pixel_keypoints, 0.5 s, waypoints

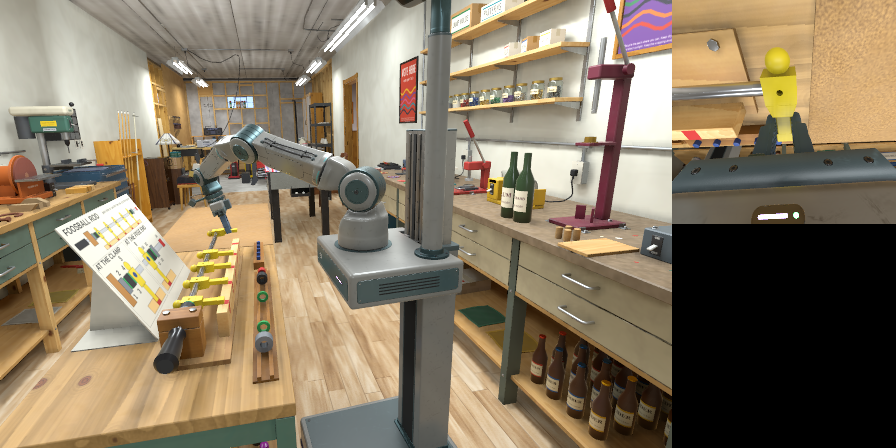R -420 22 1479, 31 91 26, -20 -20 96, 17. Base. Camera 457, -3 -97 -25

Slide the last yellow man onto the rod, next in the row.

R378470443390516450391514439 B500500500
